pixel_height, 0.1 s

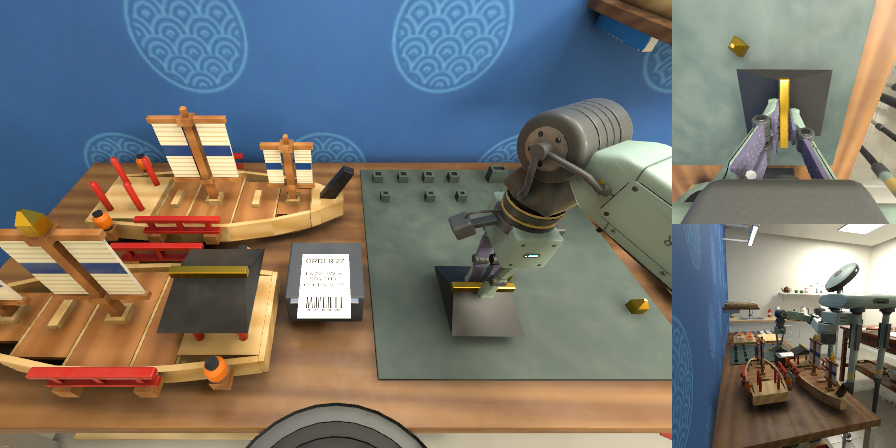R 226 411 275, 0 100 1, -1 1 -100, 12. Base. Head 0 46. Camera 491, 0 72 70, 100 0 0

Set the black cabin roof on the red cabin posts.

R478256118502500501488
